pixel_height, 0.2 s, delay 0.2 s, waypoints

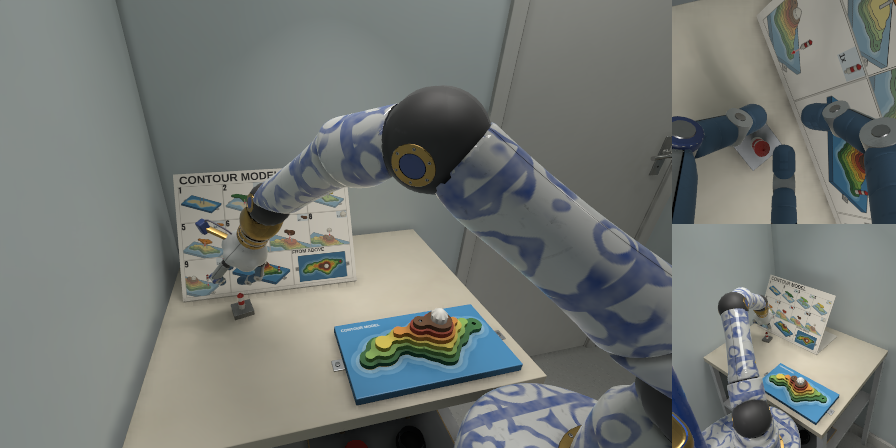R -225 435 598, -46 82 33, 59 0 81, 30, tips 0 -23 146, 20 11 147, -20 11 147. Base. Camera 529, 0 46 89, 100 -1 0

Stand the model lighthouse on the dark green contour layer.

R235279084485499479499t500500500i500500501m500500500 B500500500
